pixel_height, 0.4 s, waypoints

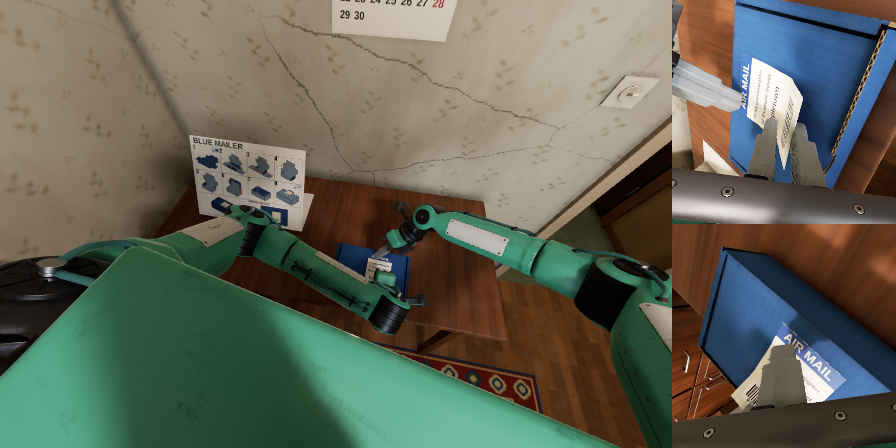R 138 727 393, -56 82 -9, 73 54 43, 0. L 124 724 305, 4 75 66, -18 66 -73, 13. Base. Head 22 55. Camera 830, 0 82 57, 100 0 0

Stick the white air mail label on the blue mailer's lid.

R377257086 L376280107500500500501 B500500500
